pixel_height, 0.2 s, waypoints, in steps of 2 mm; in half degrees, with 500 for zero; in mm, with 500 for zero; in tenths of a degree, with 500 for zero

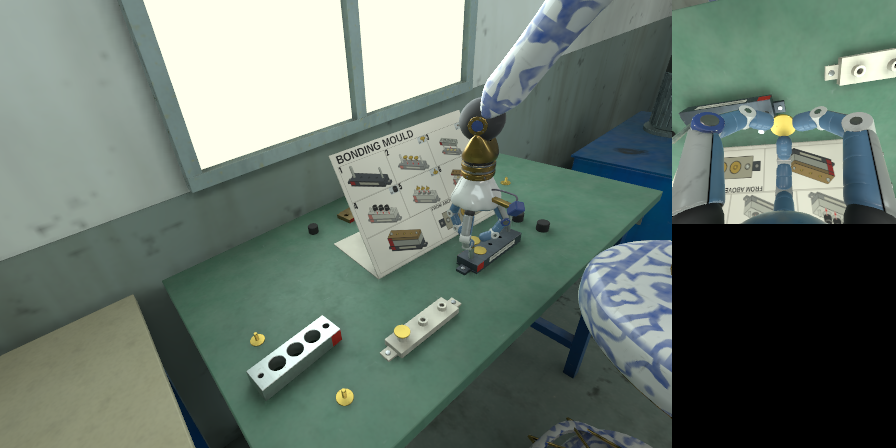R 227 453 619, 0 100 -1, -100 0 4, 24, tips 0 -21 133, 17 9 133, -16 10 133. Base. Camera 1375, -6 52 85, 99 12 0

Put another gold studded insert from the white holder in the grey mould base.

R485227460500520499485t500506496i493496496m509495494
